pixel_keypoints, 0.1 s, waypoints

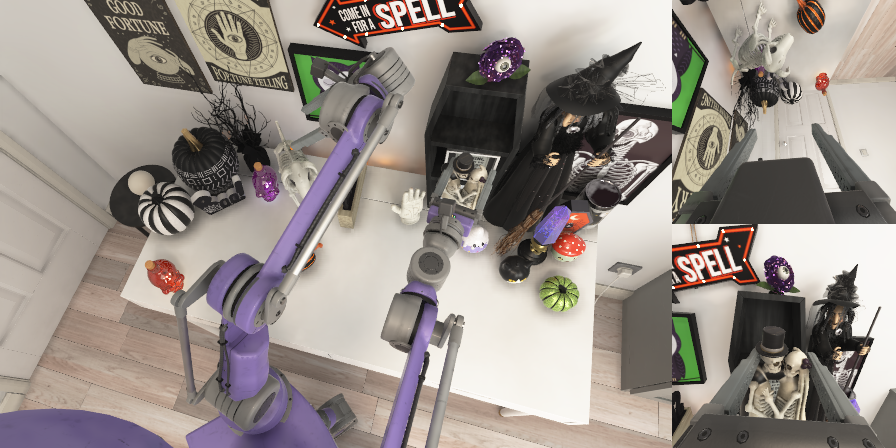R 268 -106 871, 45 -79 41, 89 35 -29, 66. L -68 -199 901, -64 18 75, -21 89 -39, 80. Camera 1213, -11 -43 -90

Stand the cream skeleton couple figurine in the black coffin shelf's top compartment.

R626462506618383507656394515 L504321500460384500472325500
